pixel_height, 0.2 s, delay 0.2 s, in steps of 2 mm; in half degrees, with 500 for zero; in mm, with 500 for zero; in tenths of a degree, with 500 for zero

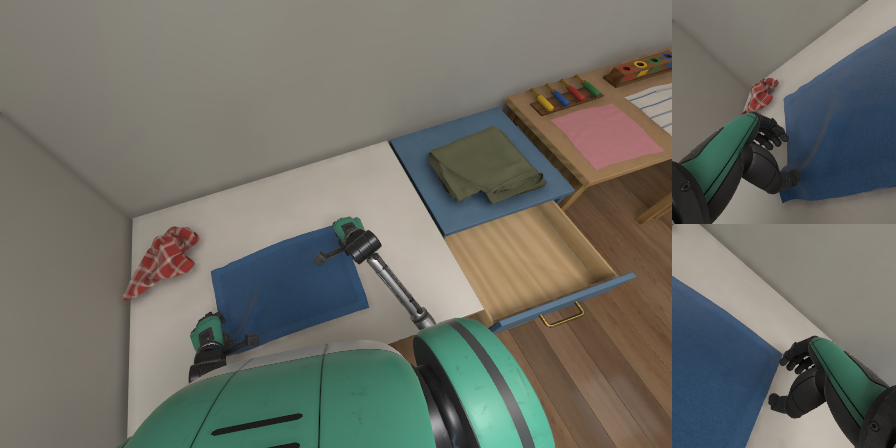R -52 831 433, -4 100 9, -34 -9 94, 47, tips 15 16 124, 21 78 125, 4 78 126, -13 78 122, -27 80 110. L -379 863 192, -8 99 14, 52 17 -84, 47, tips 15 -16 124, 21 -78 125, 4 -78 125, -13 -78 122, -27 -80 110. Base. Camera 1714, -8 86 51, 100 9 0

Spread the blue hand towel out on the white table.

R336229439494504497501t500500500i500500500m499500499r500500500l500500500 L229334418487486493501t500500500i500500500m500499500r500500501l500500500 B500500500
